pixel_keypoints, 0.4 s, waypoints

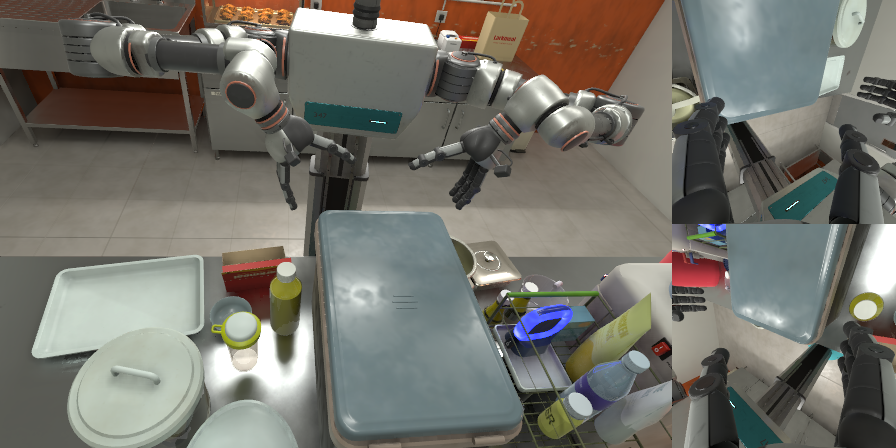R -35 -95 779, 48 59 65, -84 53 13, 126, tips 0 -75 145, 23 74 147, 0 74 147, -23 74 147. L 222 -92 817, -66 58 48, -75 -42 -51, 126, tips 0 76 145, 23 -74 147, 0 -74 147, -23 -74 147. Base. Camera 965, 11 -72 -69

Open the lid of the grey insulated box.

R448365500511400500452459500m500500500r500500500 L647379499579410499619458499 B496529496
